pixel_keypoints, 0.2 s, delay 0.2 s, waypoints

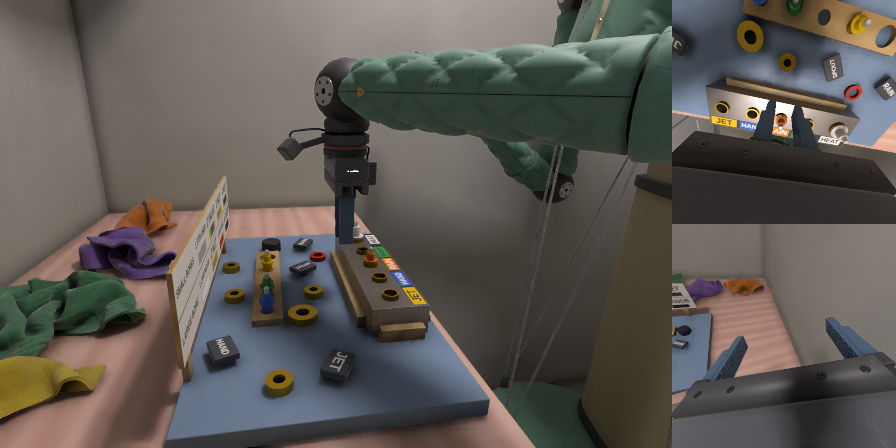R 115 -307 1017, -92 29 28, 5 -61 79, 110. L 12 14 593, -1 95 31, -17 -31 94, 23. Camera 322, 1 -95 -31

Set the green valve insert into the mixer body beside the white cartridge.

R585303500 L440416458443527466444544455
